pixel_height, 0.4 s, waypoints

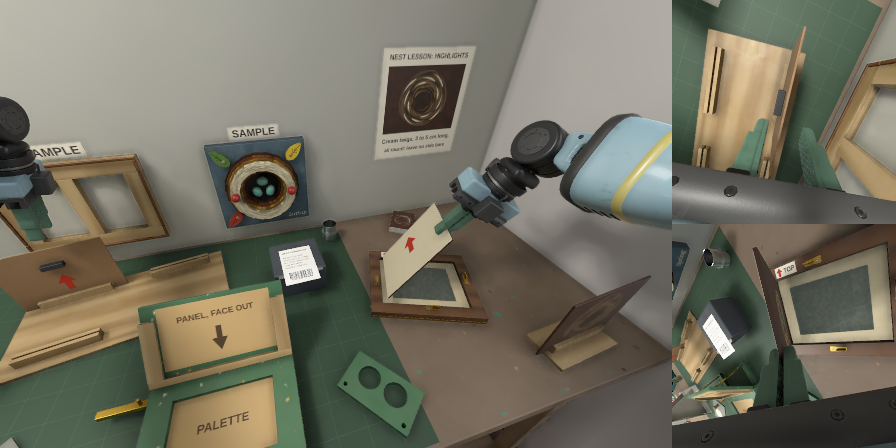R 216 332 441, -51 85 15, 85 53 -9, 3. L -581 321 430, -16 98 -7, -44 0 90, 34. Base. Camera 522, 0 59 81, 100 0 0

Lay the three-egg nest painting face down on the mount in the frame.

R440232180500500500498 L042233187501501499500 B500500500
